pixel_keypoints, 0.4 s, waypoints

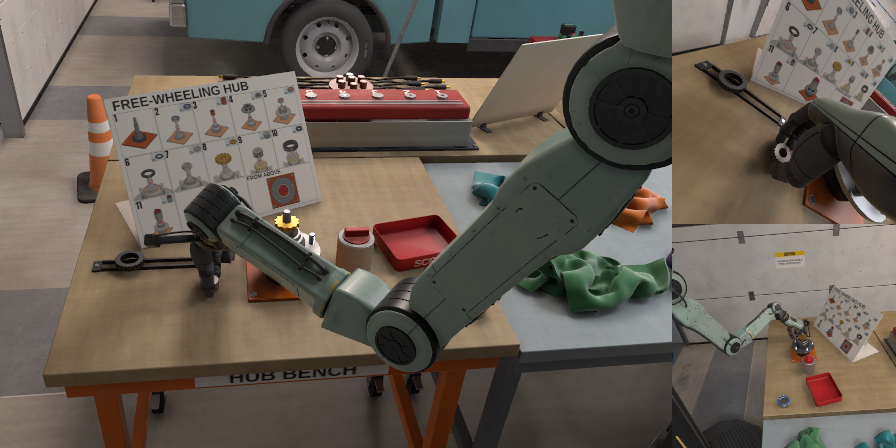R -236 103 1165, -7 82 56, -15 -57 81, 32, tips 19 30 148, 31 80 149, 8 80 150, -13 51 67. Camera 774, 7 -83 -56

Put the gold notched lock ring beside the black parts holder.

R375463476378562473379531482t500493500i500508500m500509500r500498510
